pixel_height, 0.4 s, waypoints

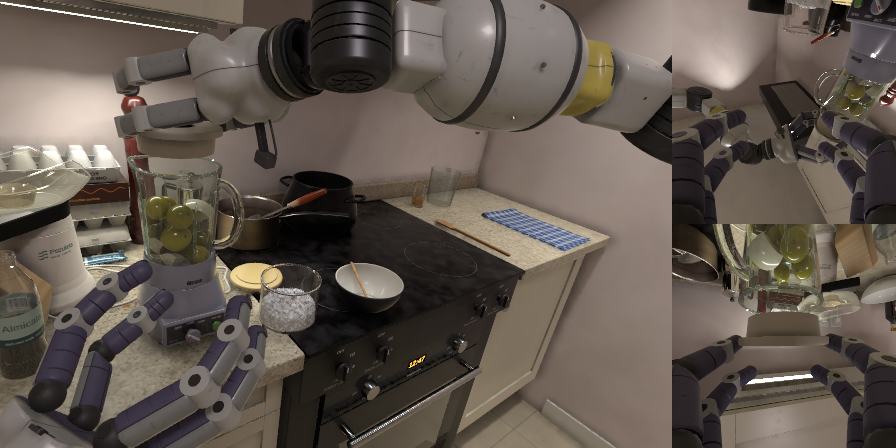R -237 98 642, -74 35 57, -61 0 -79, 132, tips 29 -79 234, 29 78 235, -29 60 235, -29 -62 234. L -133 291 399, 38 -45 81, -88 9 46, 126, tips 30 75 235, 29 -76 234, -29 -76 234, -29 75 234. Camera 491, 5 37 93, 99 -13 0

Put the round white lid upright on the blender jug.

R176112384500501501484t500513500i500479499m500496499r500504499 L192307201500501500499t500500500i500500500m500500500r500500500
